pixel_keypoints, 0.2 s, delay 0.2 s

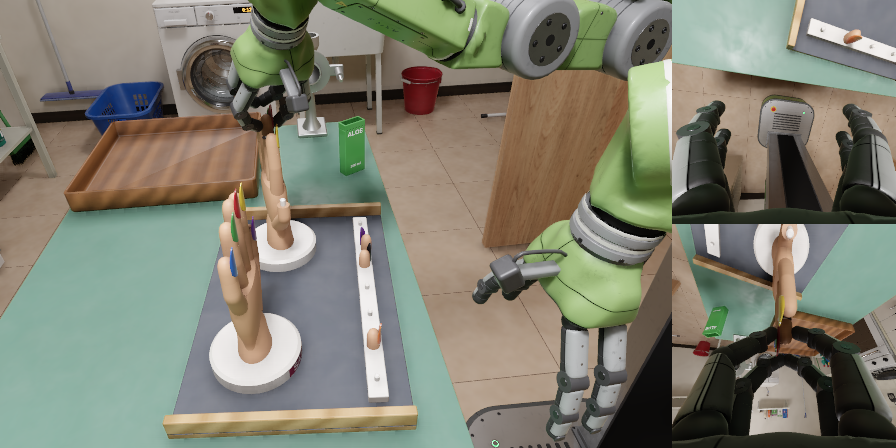R -98 -155 649, -24 37 90, -90 27 -35, 12, tips 18 -13 146, 18 15 146, -18 6 146, -18 -5 146. L 192 123 464, -12 75 66, -22 -66 71, 126, tips 18 74 147, 18 -74 147, -18 -74 147, -18 74 147. Base. Camera 1366, -3 -81 -59

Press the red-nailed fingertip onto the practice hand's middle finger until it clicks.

R437241502440328503413337500t500496500i500505501m500506500r500494500 L748560501658601501736793501 B500500500
